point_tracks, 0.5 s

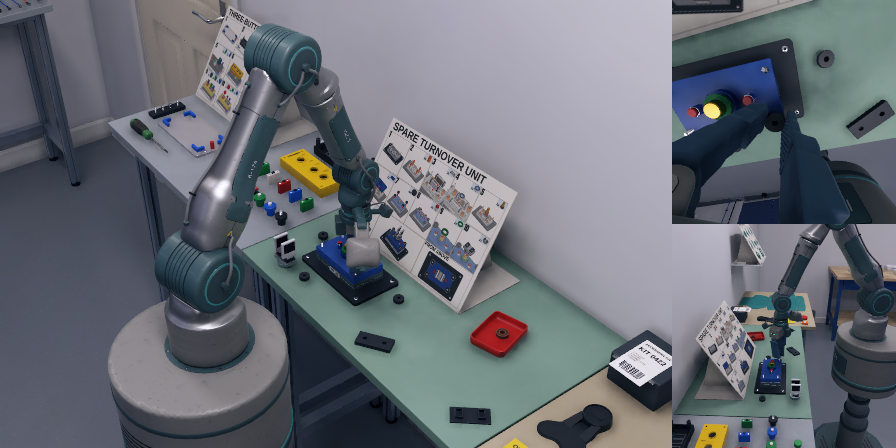R 45 95 2057, 2 82 58, 11 57 -81, 22. Base. Camera 2218, -2 -81 -58
0: (355.0, 221.4, 1.988)
1: (354.1, 259.6, 2.074)
2: (356.5, 271.0, 2.040)
base: (0.000, 0.000, 0.000)

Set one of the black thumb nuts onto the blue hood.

0: (355.3, 224.6, 1.992)
1: (355.0, 265.5, 2.069)
2: (356.1, 271.0, 2.053)
